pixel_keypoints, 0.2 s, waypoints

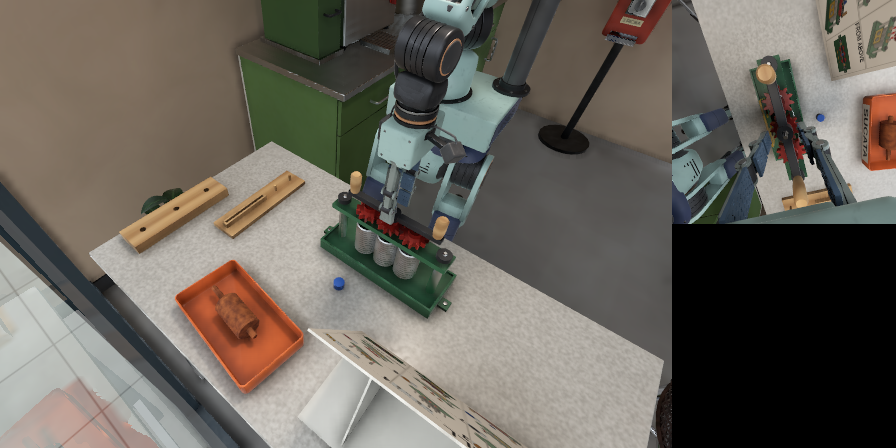R 114 -38 671, -2 67 74, -62 57 -54, 48. Base. Camera 671, 2 -67 -75

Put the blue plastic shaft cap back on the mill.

R571373469
